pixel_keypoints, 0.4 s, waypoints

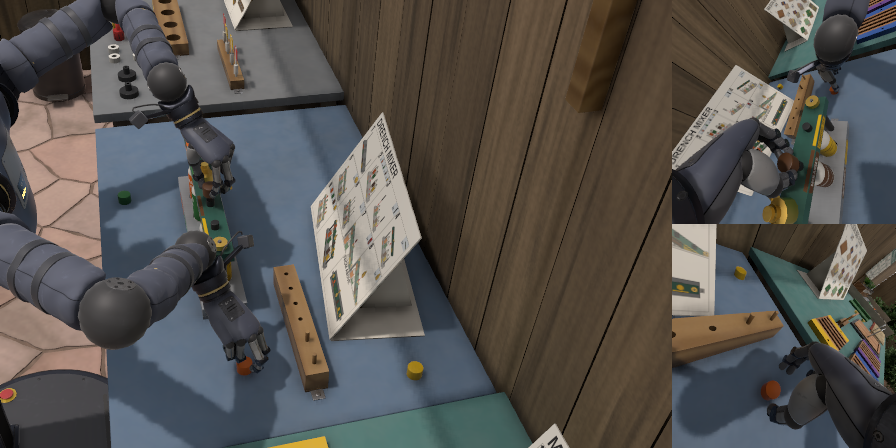R -169 239 1384, -5 76 64, 73 47 -50, 53, tips 15 13 124, 23 81 125, 6 81 125, -10 40 66, -21 39 60. L -252 -74 1498, -6 76 65, -84 -38 38, 20, tips 15 -27 124, 24 -61 126, 6 -63 125, -10 -42 56, -22 -42 51. Base. Camera 1129, 5 -76 -64

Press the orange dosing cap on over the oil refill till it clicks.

R407624500t500499500i500500500m500500500r500500500l499500499 L370380505368450503378457507t503475491i498514495m500512495r500500501l500500500 B500500500
